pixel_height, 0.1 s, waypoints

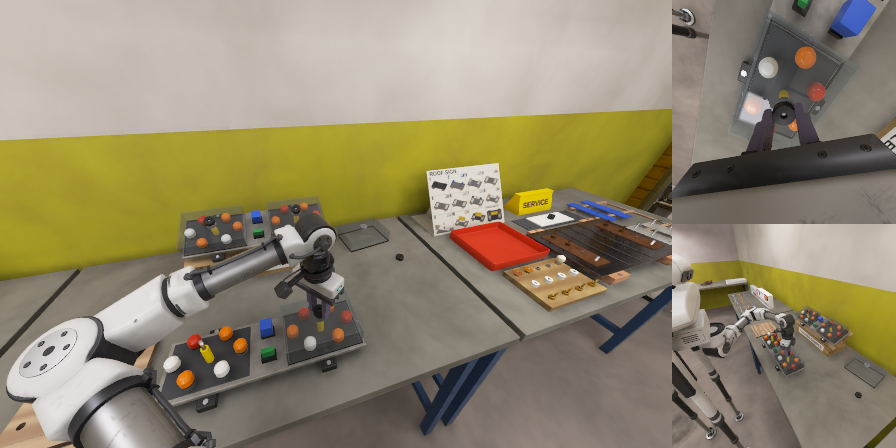R -40 467 353, 0 100 0, -83 0 56, 29. Base. Camera 582, 0 53 85, 100 0 0

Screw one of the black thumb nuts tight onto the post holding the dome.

R318308115499499500510 B500500500
